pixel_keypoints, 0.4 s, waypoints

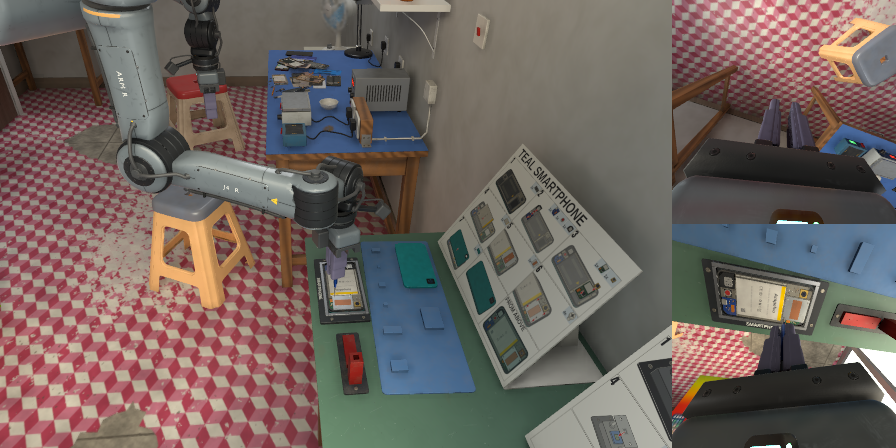R 0 92 969, -3 81 58, 44 53 -72, 7. L -340 -305 1328, -3 82 57, -31 -55 77, 15. Base. Camera 721, 3 -82 -58

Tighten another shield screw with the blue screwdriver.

R501496502496564499501573504 L370267500 B500500500
